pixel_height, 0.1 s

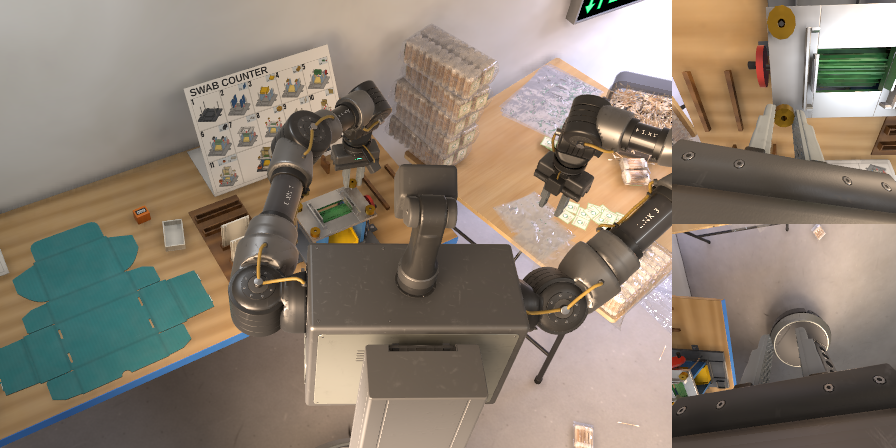R 544 1245 1110, 0 100 0, 73 0 -68, 29. L 118 1417 1323, 0 100 1, -96 0 -26, 22. Base. Camera 1557, 4 77 64, 100 -5 0

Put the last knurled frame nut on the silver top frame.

R550205312 L351181136500500500478 B500500500
